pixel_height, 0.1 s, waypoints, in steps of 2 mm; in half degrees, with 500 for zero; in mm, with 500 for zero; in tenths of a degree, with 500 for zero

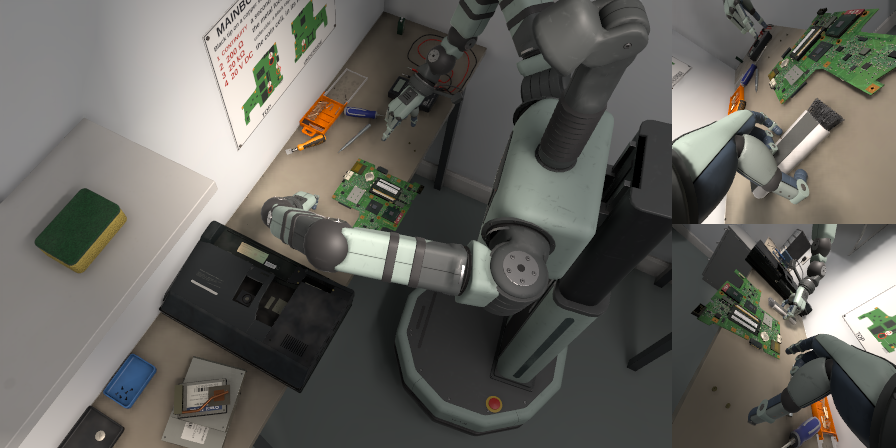R 119 1151 909, -14 98 -11, -80 -18 -57, 60, tips 12 -10 103, 13 89 104, 5 36 62, -9 34 56. L -111 1214 689, 1 100 -1, -39 0 -92, 39, tips 12 -4 96, 13 -75 97, 5 -37 62, -9 -34 55. Base. Camera 1971, -3 87 49, 100 4 0

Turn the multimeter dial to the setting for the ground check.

R398130410500500500501t500500501i500500500m500499499r500500499 L307214390500500500499t501499499i500500500m500500500r500500499 B500501500
